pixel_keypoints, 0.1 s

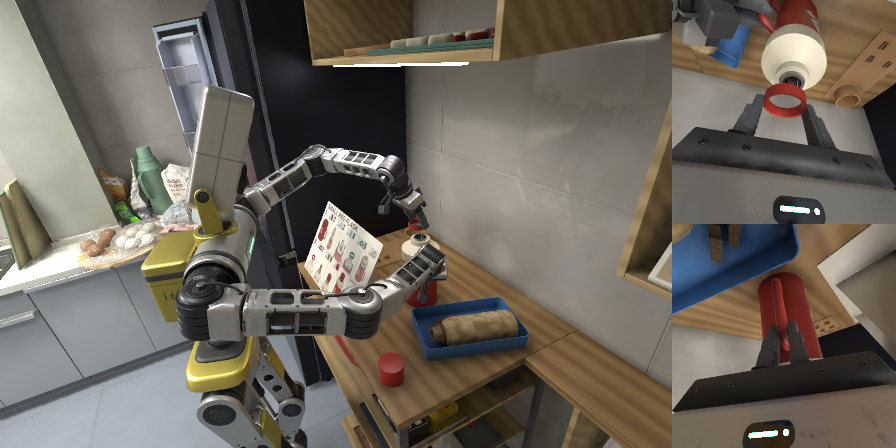R 271 173 1060, 15 41 90, -99 5 14, 14. L 253 -9 1050, 50 67 55, -42 -37 83, 54. Base. Camera 1630, -12 -88 -46

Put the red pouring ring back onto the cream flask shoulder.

R589565500589582501582582499 L569462518576497516590507528 B500500500
